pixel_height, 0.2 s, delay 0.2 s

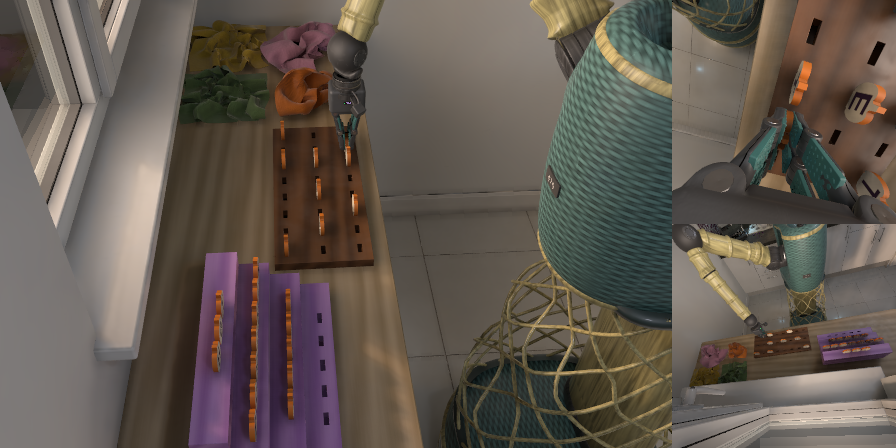R 32 977 1320, 1 100 0, -100 1 -7, 7. Camera 1026, 1 69 72, 100 -1 0

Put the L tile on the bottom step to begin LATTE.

R345134057500500500493
